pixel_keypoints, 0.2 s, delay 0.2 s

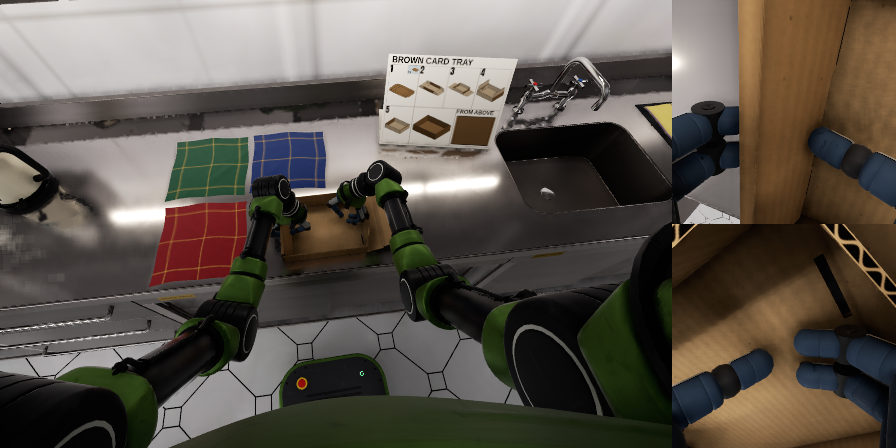R 30 -18 1001, -15 59 80, 94 34 -8, 12, tips 0 -15 130, 12 14 130, -12 14 130. L -163 31 964, -31 50 81, 94 3 34, 25, tips 0 23 128, 12 -19 128, -12 -19 128. Base. Camera 873, 0 -48 -88

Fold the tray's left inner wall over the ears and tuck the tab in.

R515456505502489505514495504t500500500i500506504m500500500 L456483503452513499444513505t500493497i500508498m500508498 B500500500
